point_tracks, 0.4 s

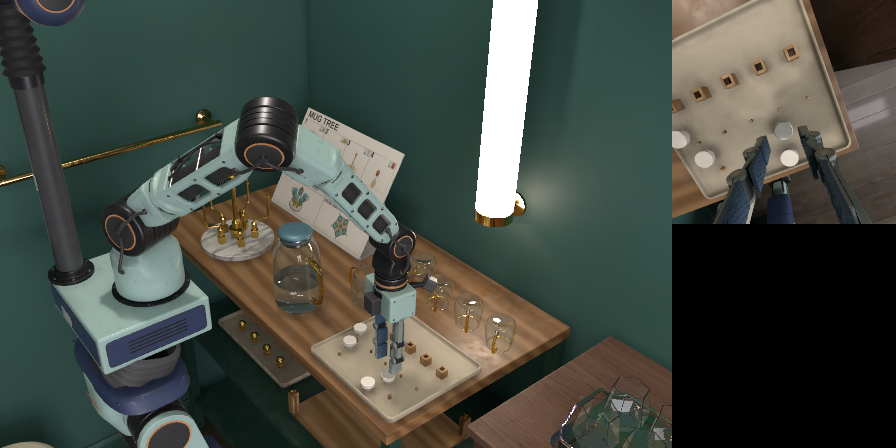R 107 269 1549, 1 86 51, 48 44 -76, 42. Base. Camera 1894, -2 -86 -51
0: (388.9, 307.3, 1.488)
1: (379.5, 346.1, 1.572)
2: (395.5, 363.4, 1.525)
base: (0.000, 0.000, 0.000)

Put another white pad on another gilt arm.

0: (389.4, 320.7, 1.504)
1: (380.0, 358.3, 1.589)
2: (395.9, 375.9, 1.542)
